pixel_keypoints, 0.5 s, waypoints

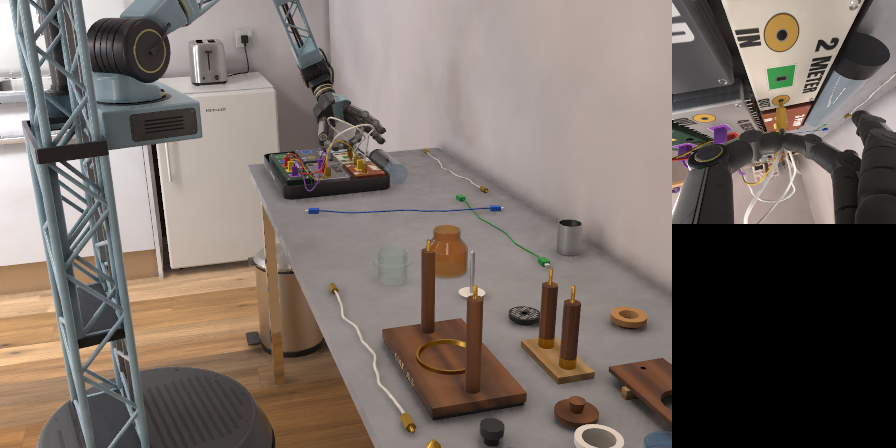R 39 -227 2143, 38 85 -37, 92 -37 11, 0, tips 0 -14 159, 30 97 175, 0 7 161, -30 97 175. Base. Camera 599, -3 -94 -33

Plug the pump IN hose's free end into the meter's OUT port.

R497334500508386500518381501t500505497i500500500m500492495r500499500 B500500500
